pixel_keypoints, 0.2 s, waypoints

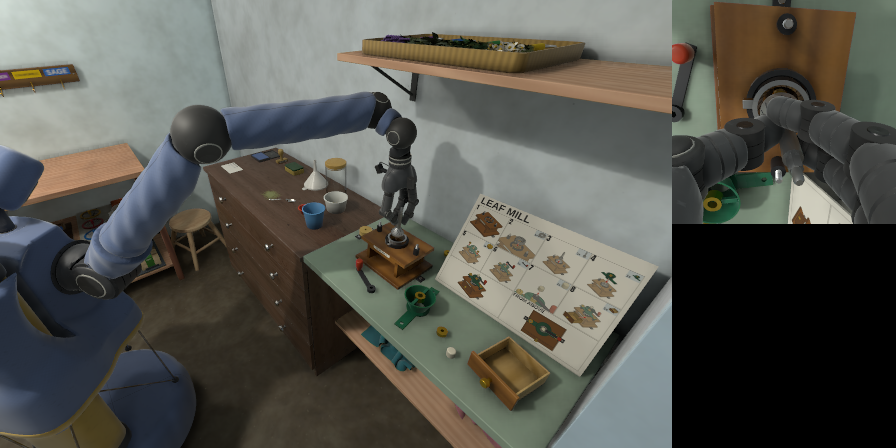R 184 -18 968, 7 80 59, 79 -41 46, 0, tips 0 -11 175, 15 -3 174, -15 14 178. Base. Camera 699, -2 -83 -56

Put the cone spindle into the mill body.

R560439504557493503562489503t500525486i500486492m500472487 B500500500
